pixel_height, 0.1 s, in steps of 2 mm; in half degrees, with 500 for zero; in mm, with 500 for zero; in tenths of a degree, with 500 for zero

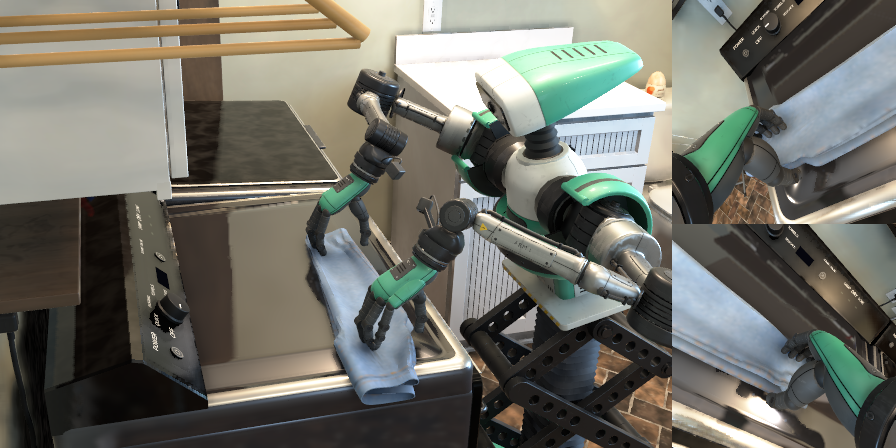R 21 746 1492, 9 100 1, -96 9 -27, 69, tips 15 5 124, 21 89 125, 4 89 125, -12 89 122, -28 90 109. L 101 747 1187, 7 100 3, 96 -8 25, 68, tips 15 -6 124, 21 -88 126, 4 -89 125, -13 -89 122, -27 -89 109. Base. Camera 1734, 0 43 90, 100 -1 0

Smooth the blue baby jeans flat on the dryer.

R342237501501500499501t500499500i500500500m500500501r500501500l500500501 L393326498500504501501t500500500i500500499m501500500r500501500l499499500 B500500500
